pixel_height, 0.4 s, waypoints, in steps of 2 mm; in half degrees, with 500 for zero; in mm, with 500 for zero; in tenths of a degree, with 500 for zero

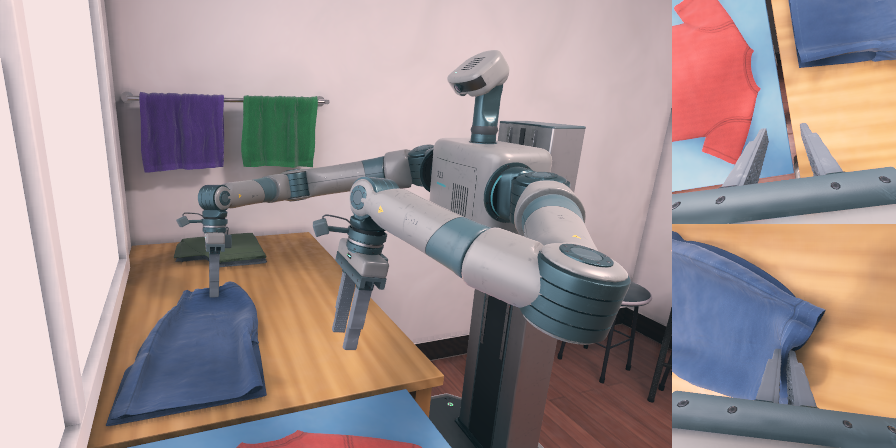R -321 534 1125, 0 97 -24, -30 23 93, 10. L 27 426 734, -17 98 -5, -31 0 95, 52. Base. Camera 1335, 1 28 96, 100 -3 0

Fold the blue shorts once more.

R213274432501500504496 L344333454 B500500500
